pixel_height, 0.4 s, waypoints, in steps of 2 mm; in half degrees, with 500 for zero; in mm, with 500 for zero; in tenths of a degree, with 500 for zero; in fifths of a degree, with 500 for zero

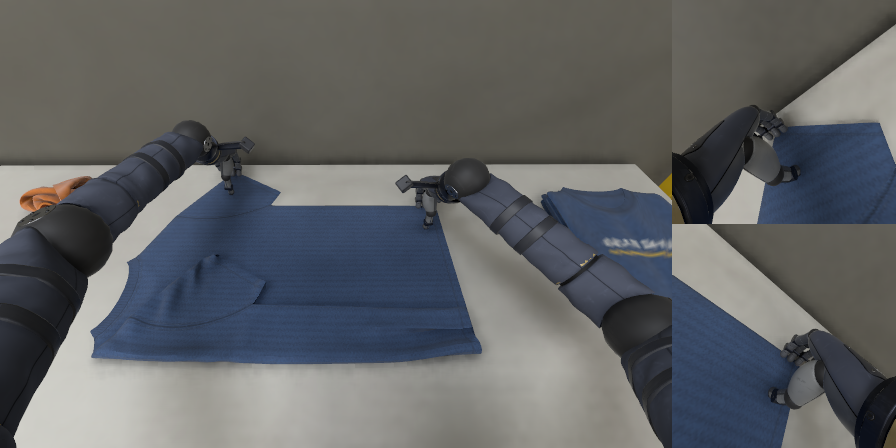R 210 550 527, 0 100 0, 0 0 100, 52, tips 15 13 124, 21 80 125, 4 80 125, -12 80 122, -28 83 109. L -271 549 648, 0 100 0, 0 0 -100, 58, tips 15 -10 124, 21 -83 125, 4 -83 125, -12 -83 122, -27 -85 110. Base. Head 0 48. Camera 1365, 0 74 67, 100 0 0

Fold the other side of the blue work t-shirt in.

R422214406500500500491t500505500i500495500m500495501r500495500l500495500 L233181406500500500490t500494500i500505500m500505500r500505500l500503499 B500500500
